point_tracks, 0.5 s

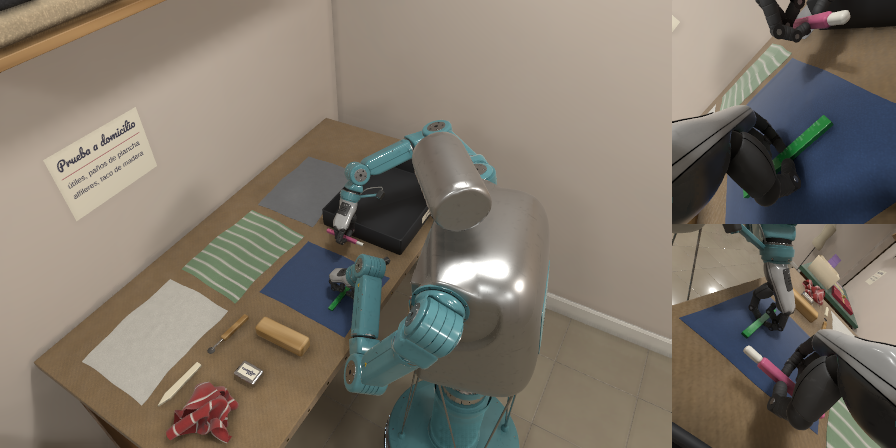R 32 53 1622, 5 74 67, -55 59 -60, 2, tips 18 34 106, 19 57 108, 6 44 65. L 24 216 1544, 6 73 68, 82 35 -44, 5, tips 18 -32 107, 18 -60 108, 6 -45 64. Base. Camera 2006, -6 -73 -68
0: (343.2, 211.4, 1.541)
1: (346.7, 237.2, 1.629)
2: (342.9, 241.4, 1.615)
3: (0.018, 0.034, 0.106)
4: (0.019, 0.057, 0.108)
5: (0.006, 0.044, 0.065)
10: (341.0, 267.1, 1.462)
11: (346.2, 295.0, 1.538)
12: (339.5, 291.7, 1.549)
13: (0.018, -0.032, 0.107)
14: (0.018, -0.060, 0.108)
15: (0.006, -0.045, 0.064)
base: (0.000, 0.000, 0.000)

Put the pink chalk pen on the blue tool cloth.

0: (343.2, 211.4, 1.541)
1: (346.5, 237.4, 1.628)
2: (343.1, 241.2, 1.616)
3: (0.019, 0.036, 0.105)
4: (0.020, 0.053, 0.106)
5: (0.006, 0.045, 0.065)
10: (341.0, 267.0, 1.462)
11: (347.0, 295.4, 1.537)
12: (338.7, 291.2, 1.550)
13: (0.018, -0.029, 0.107)
14: (0.018, -0.064, 0.108)
